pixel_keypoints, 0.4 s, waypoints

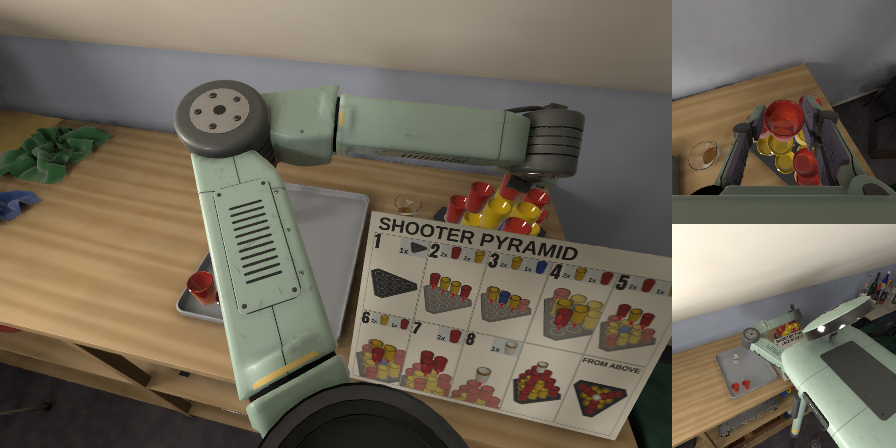R 349 -100 586, 43 -4 90, 83 41 -38, 46. Base. Head 12 48. Camera 584, 0 -67 -74

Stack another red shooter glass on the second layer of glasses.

R708409501681414499714431502 B500500500 E500500
